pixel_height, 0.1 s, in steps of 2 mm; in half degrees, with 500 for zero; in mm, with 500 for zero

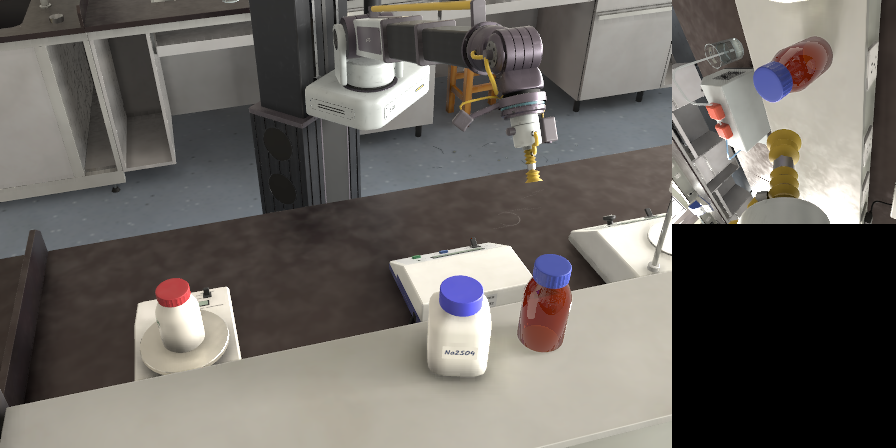R 268 554 852, 12 82 -56, -24 57 78, 40. Camera 1837, -2 59 81, 100 4 0

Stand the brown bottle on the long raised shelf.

done
